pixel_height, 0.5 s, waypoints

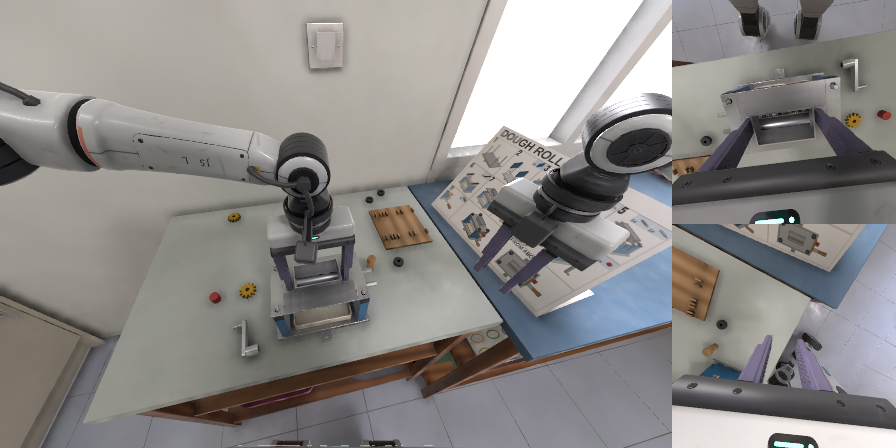R 287 354 216, 0 100 1, 50 1 -87, 40. L -38 404 240, 1 100 0, -98 1 -20, 103. Base. Head 0 46. Camera 531, 0 72 70, 100 0 0

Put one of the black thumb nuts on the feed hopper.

R494274177 L316267162500500500500 B500500500 E499500
